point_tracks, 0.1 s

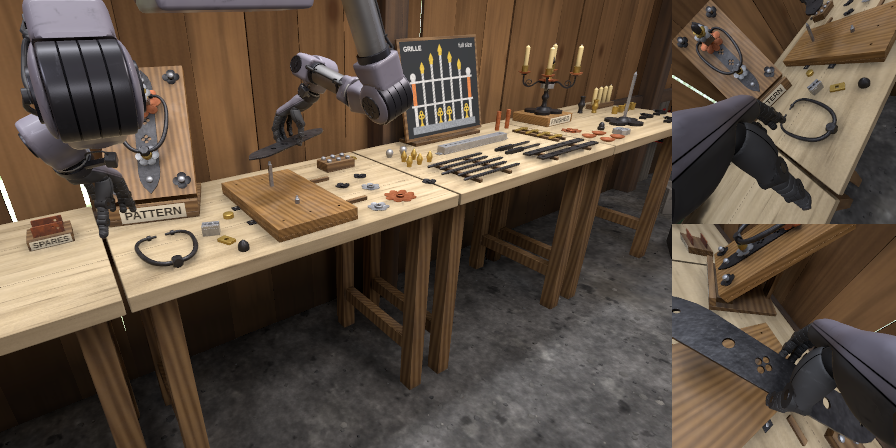R -139 -249 1290, 0 93 36, -89 -16 42, 52, tips 15 13 124, 23 80 126, 5 80 126, -14 81 122, -33 73 109. L -439 -11 862, 3 90 43, 6 43 -90, 96, tips 15 12 123, 26 -105 124, 5 -106 125, -16 -106 122, -40 -102 103. Base. Camera 1323, -3 -90 -43
0: (286.9, 97.9, 1.246)
1: (298.9, 140.5, 1.274)
2: (278.5, 138.6, 1.305)
3: (0.015, 0.013, 0.124)
4: (0.023, 0.080, 0.126)
5: (0.005, 0.080, 0.126)
6: (-0.014, 0.081, 0.122)
7: (-0.033, 0.073, 0.109)
10: (99.6, 159.6, 0.811)
11: (102.7, 230.5, 0.810)
12: (126.2, 206.2, 0.915)
13: (0.015, 0.012, 0.123)
14: (0.026, -0.105, 0.124)
15: (0.005, -0.106, 0.125)
16: (-0.016, -0.106, 0.122)
17: (-0.040, -0.102, 0.103)
base: (0.000, 0.000, 0.000)

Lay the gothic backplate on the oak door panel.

0: (285.1, 97.9, 1.238)
1: (296.1, 140.3, 1.272)
2: (278.7, 139.4, 1.290)
3: (0.018, 0.048, 0.115)
4: (0.022, 0.061, 0.122)
5: (0.005, 0.069, 0.123)
6: (-0.014, 0.077, 0.121)
7: (-0.034, 0.072, 0.109)
10: (99.7, 159.5, 0.811)
11: (102.9, 230.3, 0.810)
12: (126.3, 206.0, 0.915)
